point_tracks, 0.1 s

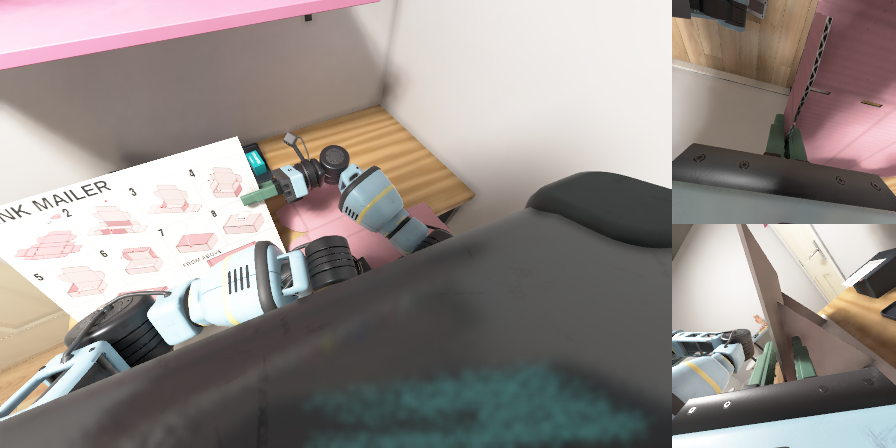R -191 -58 506, -89 38 -24, -39 -38 84, 24. L 55 137 536, 30 36 88, -48 -74 47, 3. Base. Camera 1356, 0 -54 -84
0: (297.9, 177.2, 0.535)
1: (246.6, 199.1, 0.488)
2: (245.0, 193.3, 0.524)
10: (345.3, 274.4, 0.430)
11: (356.5, 279.3, 0.542)
12: (361.8, 287.9, 0.531)
base: (0.000, 0.000, 0.000)

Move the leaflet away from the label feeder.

0: (293.3, 179.1, 0.533)
1: (241.4, 201.4, 0.486)
2: (240.2, 195.3, 0.522)
10: (345.0, 274.4, 0.431)
11: (356.4, 279.3, 0.542)
12: (361.8, 288.1, 0.531)
